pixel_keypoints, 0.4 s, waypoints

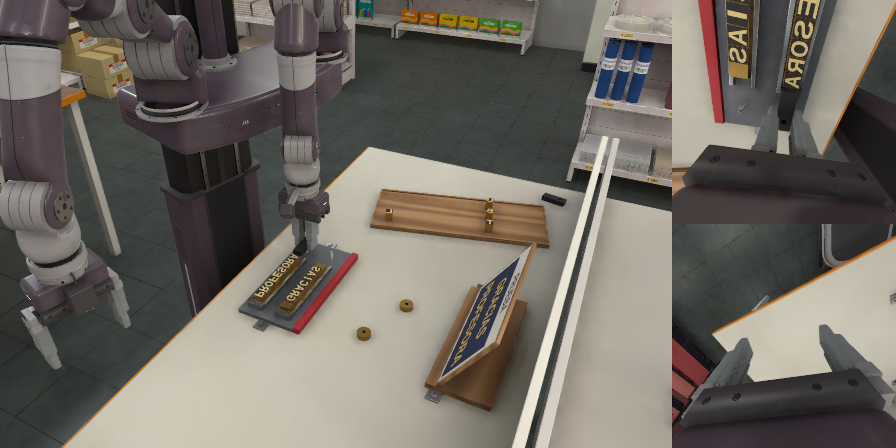R -352 160 798, 2 82 57, 69 -43 59, 94. L -64 36 1201, 2 82 57, -88 -25 39, 20. Base. Camera 751, -2 -82 -57

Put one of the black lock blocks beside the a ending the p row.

R228568501214700500289635500 L467455501466523498473527505 B500500500
